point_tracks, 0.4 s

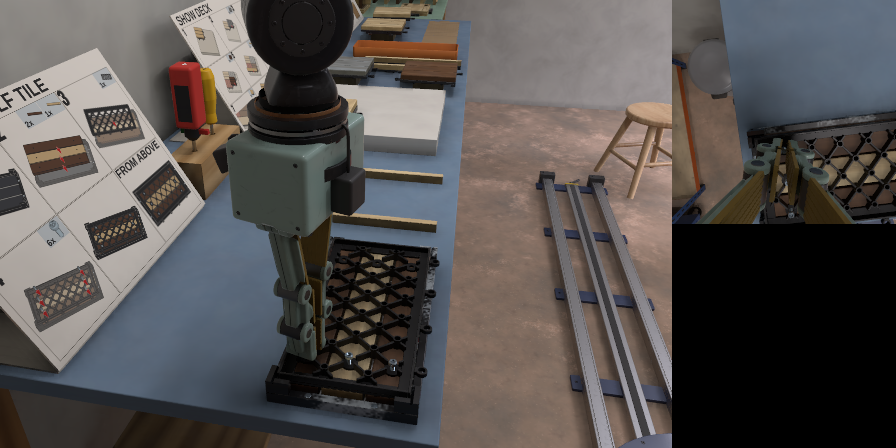R -33 121 656, 0 87 50, 46 -44 77, 8. Camera 452, -1 -87 -50
0: (301.6, 239.3, 0.597)
1: (298.5, 340.0, 0.646)
2: (310.9, 325.4, 0.667)

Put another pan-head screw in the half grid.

0: (301.9, 242.8, 0.599)
1: (300.3, 340.9, 0.650)
2: (309.3, 330.3, 0.666)
